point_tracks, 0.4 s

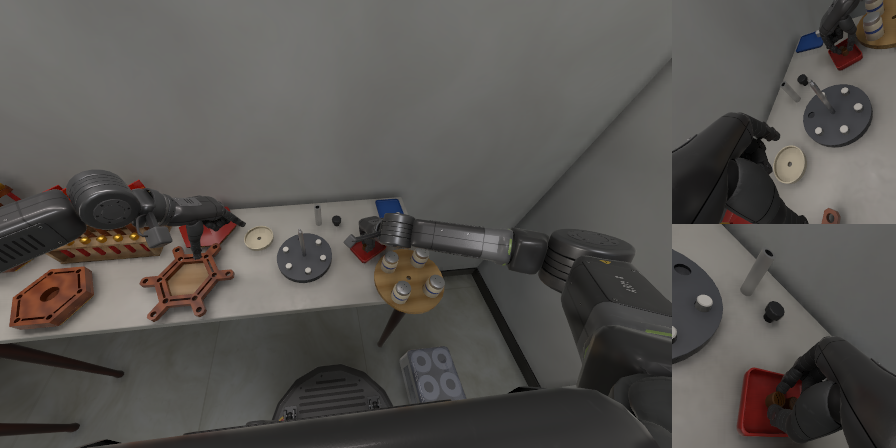R 92 64 738, 0 63 77, -27 -75 61, 5, tips 15 32 124, 16 60 125, 7 45 63, -10 43 56, -22 41 51. L -266 32 554, 0 63 78, -65 59 -48, 72, tips 15 12 123, 15 -106 124, 6 -44 75, -10 -40 66, -22 -39 60. Base. Head -6 50. Camera 653, 0 -63 -78
0: (369.1, 218.5, 0.645)
1: (366.2, 247.0, 0.730)
2: (363.3, 240.4, 0.746)
3: (0.015, 0.032, 0.124)
4: (0.016, 0.060, 0.125)
5: (0.007, 0.045, 0.063)
6: (-0.010, 0.043, 0.056)
7: (-0.022, 0.041, 0.051)
10: (196.4, 200.4, 0.461)
11: (201.3, 249.9, 0.531)
12: (236.6, 225.2, 0.576)
13: (0.015, 0.012, 0.123)
14: (0.015, -0.106, 0.124)
15: (0.006, -0.044, 0.075)
16: (-0.010, -0.040, 0.066)
17: (-0.022, -0.039, 0.060)
base: (0.000, 0.000, 0.000)
head: (-0.100, 0.876)

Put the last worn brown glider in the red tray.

0: (368.5, 221.7, 0.657)
1: (365.4, 248.7, 0.744)
2: (363.2, 243.6, 0.756)
3: (0.016, 0.040, 0.122)
4: (0.017, 0.052, 0.123)
7: (-0.021, 0.041, 0.051)
10: (196.5, 200.4, 0.461)
11: (201.4, 249.9, 0.531)
12: (236.6, 225.2, 0.576)
14: (0.015, -0.105, 0.124)
17: (-0.021, -0.039, 0.060)
head: (-0.099, 0.874)
